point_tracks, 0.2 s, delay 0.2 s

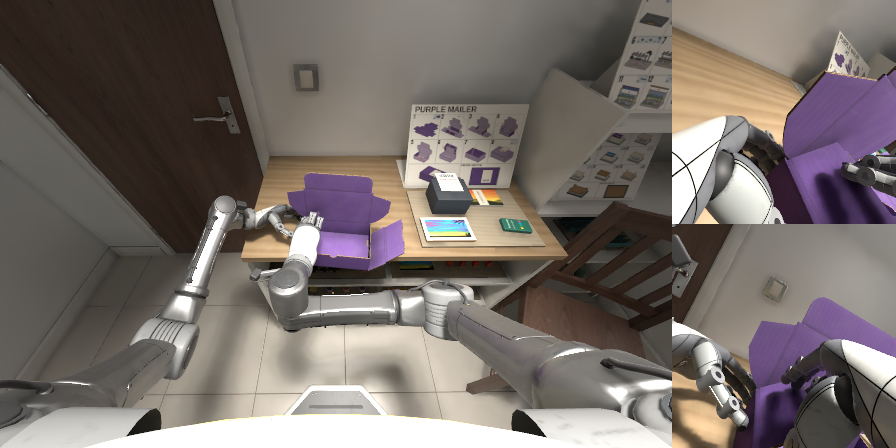R -89 41 703, -2 6 100, 25 -97 6, 100, tips 9 -8 134, 25 107 136, 8 109 135, -12 106 131. L -110 14 772, 85 53 3, -35 60 -72, 63, tips 13 -14 134, 26 -92 135, 7 -96 135, -11 -95 131. Base. Head 0 50. Camera 1471, 0 -64 -77
0: (299.2, 237.0, 0.584)
1: (299.0, 257.2, 0.699)
2: (309.6, 217.3, 0.707)
3: (0.009, -0.008, 0.134)
4: (0.025, 0.107, 0.136)
5: (0.008, 0.109, 0.135)
6: (-0.012, 0.106, 0.131)
10: (268.6, 207.4, 0.768)
11: (294.5, 235.8, 0.742)
12: (306.4, 219.6, 0.802)
13: (0.013, -0.014, 0.134)
14: (0.026, -0.092, 0.135)
15: (0.007, -0.096, 0.135)
16: (-0.011, -0.095, 0.131)
base: (0.000, 0.000, 0.000)
head: (0.002, 0.871)

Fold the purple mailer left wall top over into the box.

0: (305.1, 228.1, 0.603)
1: (300.3, 254.7, 0.703)
2: (315.3, 224.4, 0.732)
3: (0.009, 0.000, 0.135)
4: (0.025, 0.104, 0.136)
5: (0.007, 0.106, 0.135)
6: (-0.012, 0.103, 0.131)
10: (268.6, 207.7, 0.768)
11: (294.4, 236.2, 0.742)
12: (306.4, 220.0, 0.802)
13: (0.012, -0.010, 0.134)
14: (0.025, -0.090, 0.135)
15: (0.007, -0.091, 0.135)
16: (-0.011, -0.090, 0.131)
head: (0.005, 0.870)
